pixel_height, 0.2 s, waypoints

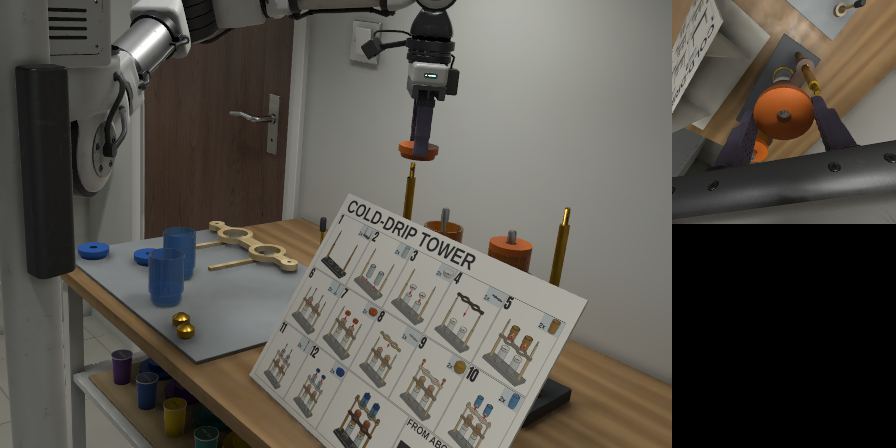R 141 211 1094, 0 100 0, 3 0 100, 57. Base. Camera 548, 2 30 95, 100 -8 0

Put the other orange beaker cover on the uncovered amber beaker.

R441154325500500499490
